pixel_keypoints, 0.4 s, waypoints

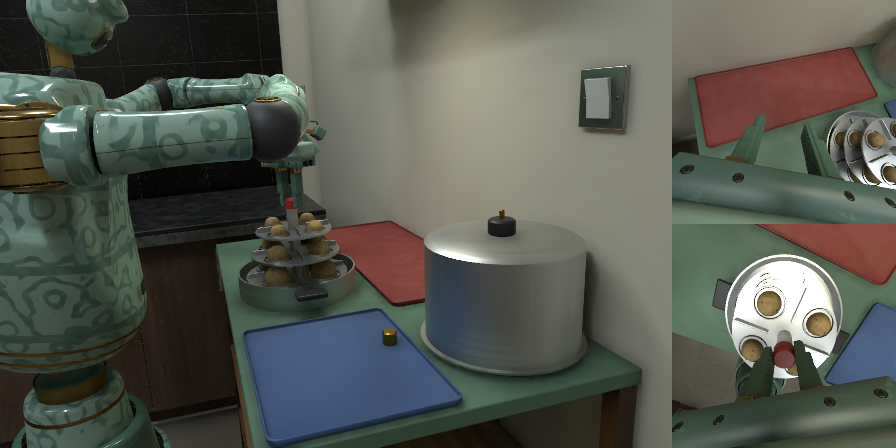R -93 -48 1068, 7 97 25, 78 10 -62, 25. L -64 -187 1317, 67 74 5, -22 26 -94, 44. Base. Camera 399, -6 -97 -24

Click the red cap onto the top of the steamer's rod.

R449375500445460502465464497 L443338501471392500478388500 B500500500
